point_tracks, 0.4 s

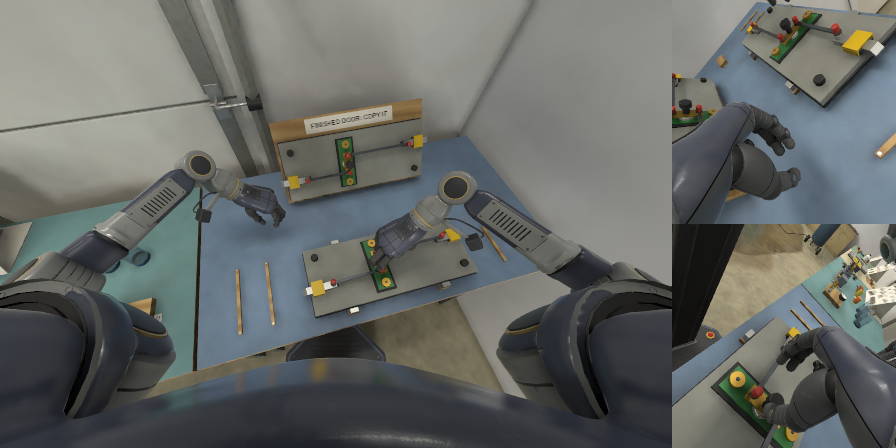R 136 92 590, -8 53 84, -87 38 -32, 48, tips 15 15 125, 23 79 126, 6 79 125, -10 41 66, -21 39 59. L -199 -8 677, 0 50 87, -100 0 0, 22, tips 15 -29 125, 24 -65 125, 7 -65 125, -10 -40 66, -21 -39 59. Base. Head 0 60. Camera 692, 0 -50 -87
0: (403.1, 236.4, 0.488)
1: (398.0, 253.2, 0.601)
2: (377.0, 264.5, 0.579)
3: (0.015, 0.015, 0.125)
4: (0.023, 0.079, 0.126)
5: (0.006, 0.079, 0.125)
6: (-0.010, 0.041, 0.066)
7: (-0.021, 0.039, 0.059)
10: (256.0, 196.3, 0.573)
11: (261.0, 220.5, 0.677)
12: (275.1, 220.5, 0.677)
13: (0.015, -0.029, 0.125)
14: (0.024, -0.065, 0.125)
15: (0.007, -0.065, 0.125)
16: (-0.010, -0.040, 0.066)
17: (-0.021, -0.039, 0.059)
base: (0.000, 0.000, 0.000)
head: (0.001, 1.049)

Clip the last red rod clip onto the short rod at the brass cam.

0: (428.4, 211.5, 0.459)
1: (423.0, 237.2, 0.566)
2: (395.7, 240.0, 0.559)
3: (0.015, 0.014, 0.125)
4: (0.023, 0.080, 0.126)
6: (-0.010, 0.041, 0.065)
10: (256.0, 196.3, 0.573)
11: (260.9, 220.4, 0.677)
12: (275.1, 220.5, 0.677)
14: (0.025, -0.066, 0.125)
15: (0.007, -0.066, 0.125)
17: (-0.022, -0.039, 0.059)
head: (0.002, 1.047)
